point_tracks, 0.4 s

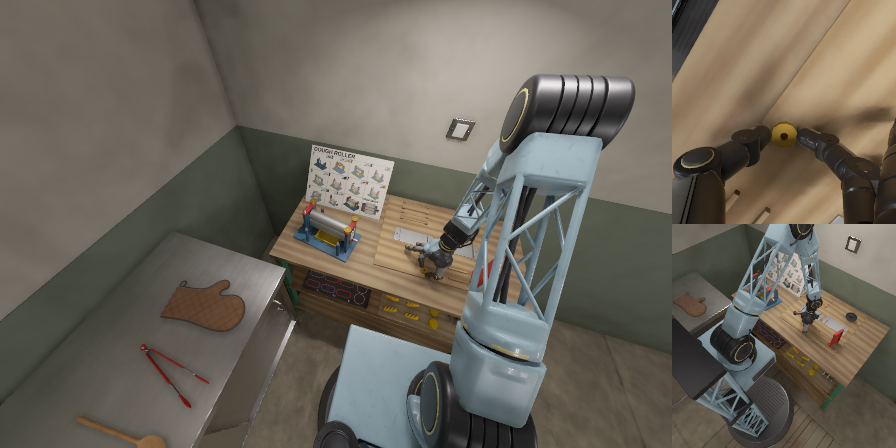R 388 196 972, -13 64 76, -27 -76 59, 26, tips 0 -26 176, 30 119 162, 0 24 178, -30 121 160. Base. Head 17 52. Camera 1775, 1 -62 -79
0: (437.6, 253.3, 0.881)
1: (427.2, 272.8, 0.958)
2: (421.8, 263.5, 0.985)
3: (0.000, -0.026, 0.176)
4: (0.030, 0.119, 0.162)
5: (0.000, 0.024, 0.178)
6: (-0.030, 0.121, 0.160)
base: (0.000, 0.000, 0.000)
head: (0.289, 0.901)

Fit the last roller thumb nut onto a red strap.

0: (438.1, 252.9, 0.876)
1: (426.5, 270.7, 0.960)
2: (423.1, 264.8, 0.977)
3: (0.000, -0.016, 0.173)
4: (0.030, 0.110, 0.168)
5: (0.000, 0.008, 0.172)
6: (-0.030, 0.110, 0.168)
head: (0.287, 0.901)
